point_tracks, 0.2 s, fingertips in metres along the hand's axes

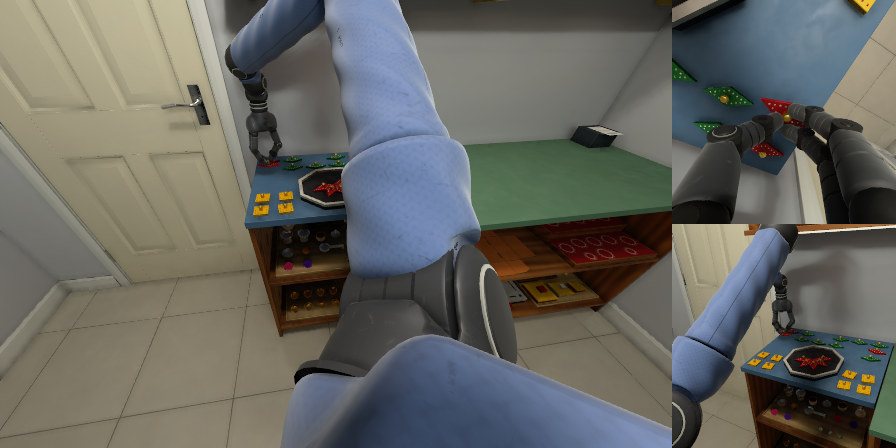R -271 -263 986, -1 77 64, -85 33 -42, 0, tips 0 -12 177, 15 14 179, -15 7 177. Base. Head -64 39. Camera 1270, 0 -77 -63
0: (261.3, 126.0, 0.909)
1: (269.1, 156.3, 0.990)
2: (264.2, 157.4, 0.982)
3 thumb: (0.000, -0.012, 0.177)
4 index: (0.015, 0.014, 0.179)
5 middle: (-0.015, 0.007, 0.177)
base: (0.000, 0.000, 0.000)
head: (-1.112, 0.680)

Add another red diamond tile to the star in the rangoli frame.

0: (268.9, 124.2, 0.891)
1: (276.2, 155.2, 0.971)
2: (271.3, 156.3, 0.963)
3 thumb: (0.000, -0.009, 0.176)
4 index: (0.015, 0.010, 0.177)
base: (0.000, 0.000, 0.001)
